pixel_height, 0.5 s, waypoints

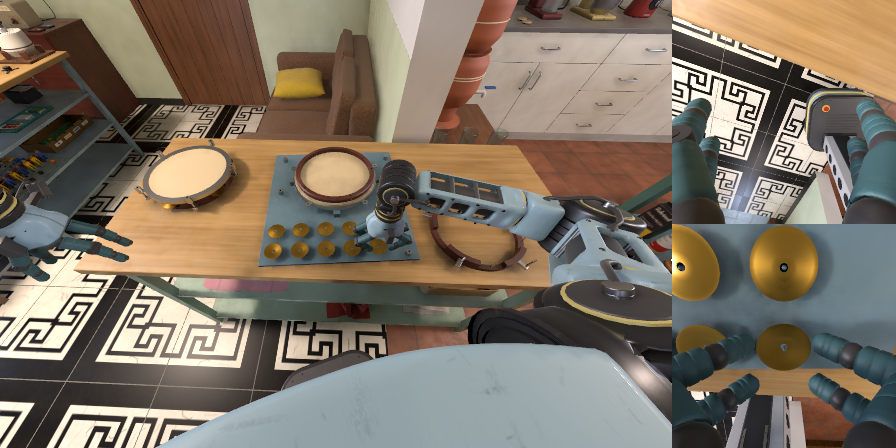R 114 515 299, 0 100 0, 100 0 5, 39, tips 19 -28 112, 19 27 112, -19 27 112, -19 -28 112. L -491 396 199, 0 100 0, 95 0 30, 112, tips 19 66 131, 19 -66 131, -19 -66 131, -19 66 131. Base. Head -18 54. Camera 549, 0 82 58, 100 0 0

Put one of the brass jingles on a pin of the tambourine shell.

R377247015500500500500t500500501i500500500m500500500r500500500 L083257153500500500500 B500500500
